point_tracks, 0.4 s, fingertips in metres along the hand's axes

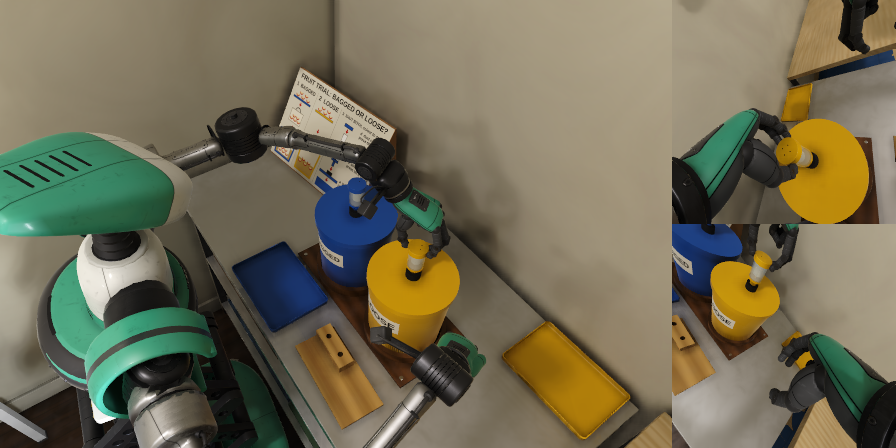R 179 260 850, -2 68 73, 56 -60 57, 44, tips 15 17 124, 24 76 125, 7 76 125, -10 40 66, -21 39 59. L 170 46 1011, 3 66 75, -93 -25 26, 37, tips 14 -19 124, 24 -72 126, 6 -71 125, -10 -43 56, -22 -42 51. Base. Camera 1898, 0 -65 -76
0: (452.6, 338.1, 0.762)
1: (430.4, 388.1, 0.832)
2: (446.7, 359.6, 0.868)
3 thumb: (0.015, 0.017, 0.124)
4 index: (0.024, 0.076, 0.125)
5 middle: (0.007, 0.076, 0.125)
6 ring: (-0.010, 0.040, 0.066)
7 little: (-0.021, 0.039, 0.059)
10: (424.0, 205.7, 0.921)
11: (404.4, 242.0, 1.019)
12: (431.8, 249.3, 1.004)
13 thumb: (0.014, -0.019, 0.124)
14 index: (0.024, -0.072, 0.126)
15 middle: (0.006, -0.071, 0.125)
16 ring: (-0.010, -0.043, 0.056)
17 little: (-0.022, -0.042, 0.051)
base: (0.000, 0.000, 0.000)

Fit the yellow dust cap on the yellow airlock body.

0: (452.8, 338.0, 0.762)
1: (430.5, 388.0, 0.832)
2: (446.8, 359.5, 0.868)
3 thumb: (0.015, 0.018, 0.124)
5 middle: (0.006, 0.076, 0.125)
6 ring: (-0.010, 0.040, 0.065)
7 little: (-0.021, 0.040, 0.059)
10: (423.1, 200.9, 0.907)
11: (400.5, 237.4, 1.006)
12: (433.8, 246.3, 0.988)
13 thumb: (0.014, -0.011, 0.124)
14 index: (0.024, -0.081, 0.125)
15 middle: (0.006, -0.080, 0.125)
16 ring: (-0.010, -0.042, 0.060)
17 little: (-0.022, -0.041, 0.054)
